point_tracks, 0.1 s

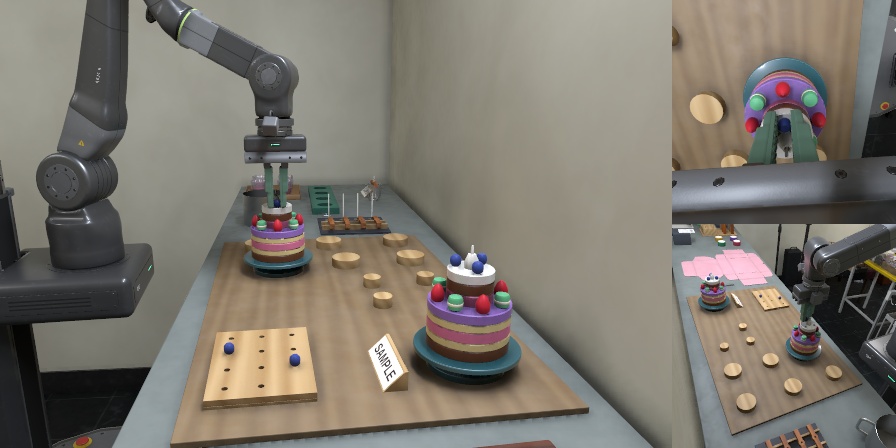R -111 -45 973, 0 97 26, -99 3 -12, 12. Base. Camera 357, 0 -97 -25
0: (274.0, 134.8, 0.942)
1: (284.5, 199.0, 0.975)
2: (267.2, 199.5, 0.971)
base: (0.000, 0.000, 0.000)

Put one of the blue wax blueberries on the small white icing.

0: (273.8, 135.5, 0.943)
1: (288.3, 199.6, 0.976)
2: (263.0, 200.2, 0.971)
